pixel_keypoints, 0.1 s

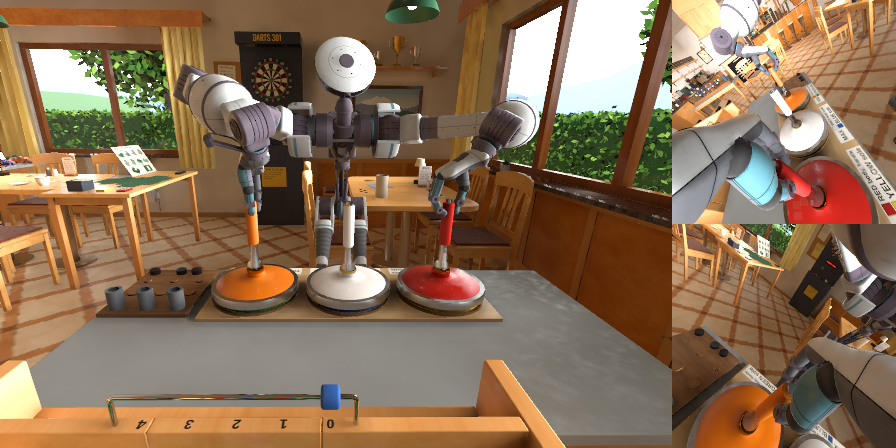R -238 -48 900, -2 96 29, -20 -29 94, 23, tips 21 38 153, 30 83 155, 5 78 154. L 321 -44 914, 1 96 29, 98 -6 18, 24, tips 22 -37 153, 30 -81 154, 6 -82 154. Base. Camera 505, 1 -96 -29

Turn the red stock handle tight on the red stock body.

R411410498412476507416472491t503512497i500490498m500498499 L615413496615477489606476505t499487497i500507498m500502499 B500500500
